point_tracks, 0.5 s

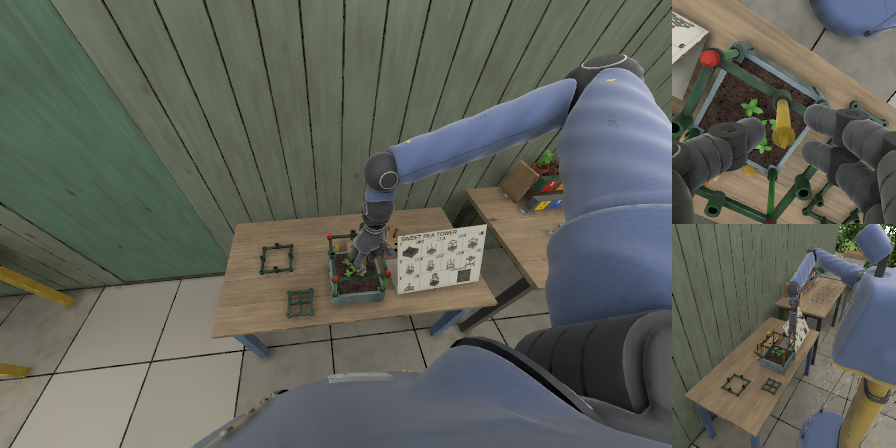R 104 127 771, -2 65 76, -82 43 -38, 29, tips 0 -26 177, 15 25 178, -15 25 178. Base. Camera 1037, 0 -65 -76
0: (369.9, 239.1, 0.680)
1: (370.4, 256.4, 0.781)
2: (359.6, 263.4, 0.762)
3: (0.000, -0.026, 0.177)
4: (0.015, 0.025, 0.178)
5: (-0.015, 0.025, 0.178)
base: (0.000, 0.000, 0.000)

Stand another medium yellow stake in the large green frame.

0: (376.1, 222.7, 0.680)
1: (375.9, 242.0, 0.781)
2: (365.4, 248.8, 0.762)
4: (0.015, 0.024, 0.178)
